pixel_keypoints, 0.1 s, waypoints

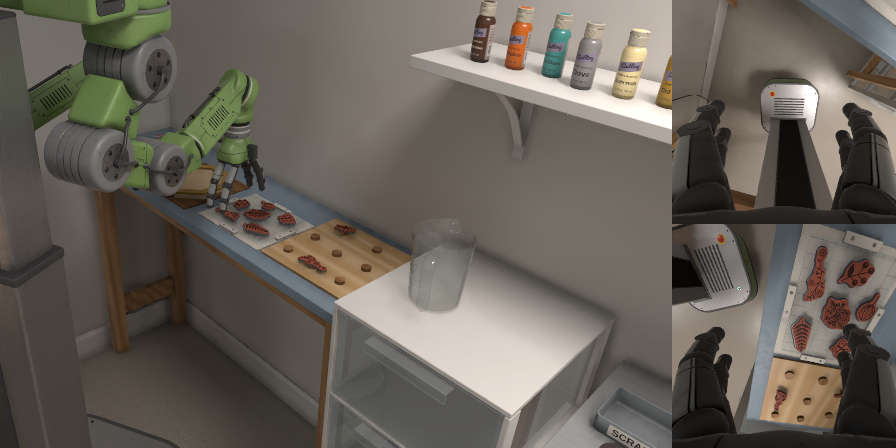R -235 -71 1508, -7 88 47, 50 -38 78, 126, tips 19 -74 146, 18 74 147, -18 74 147, -18 -74 147. L -517 -112 1473, -7 88 47, 94 22 -26, 126, tips 18 74 147, 18 -74 147, -18 -74 147, -18 74 147. Base. Camera 784, 7 -88 -47

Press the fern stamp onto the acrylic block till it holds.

done
